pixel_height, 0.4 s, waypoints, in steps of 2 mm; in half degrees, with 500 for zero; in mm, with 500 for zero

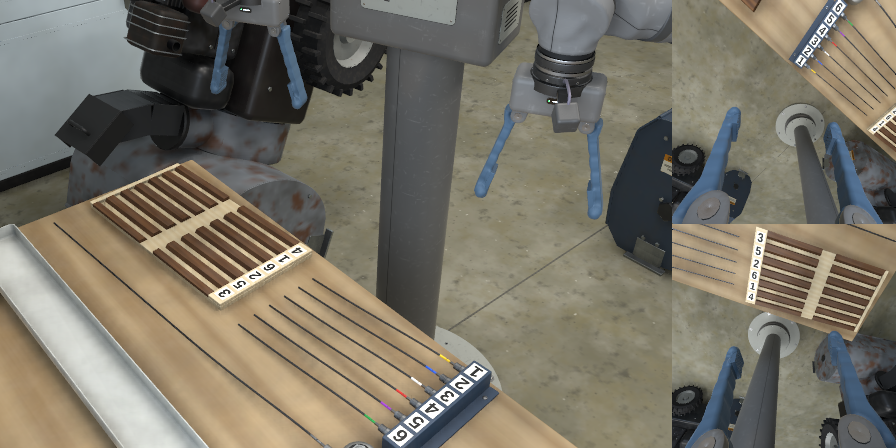R -119 540 1092, 0 100 0, -93 0 35, 124. L 252 530 790, 0 100 0, -94 0 33, 122. Camera 1593, 0 59 81, 100 0 0

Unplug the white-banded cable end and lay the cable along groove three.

R257091526 L487245508497460500433
